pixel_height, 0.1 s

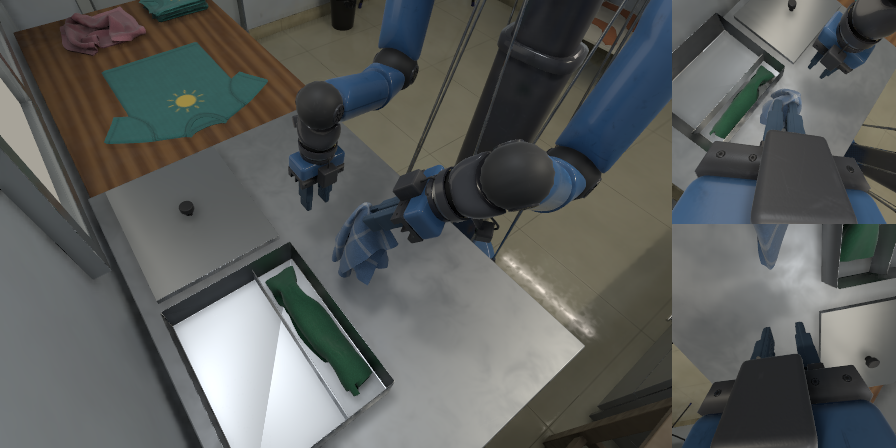R -30 623 513, -5 100 -4, -81 -7 -58, 32. L 72 483 360, -60 75 29, 44 1 90, 8. Base. Camera 729, 2 81 58, 100 -2 0

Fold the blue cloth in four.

R314197107 L386215226498500495492 B500500500
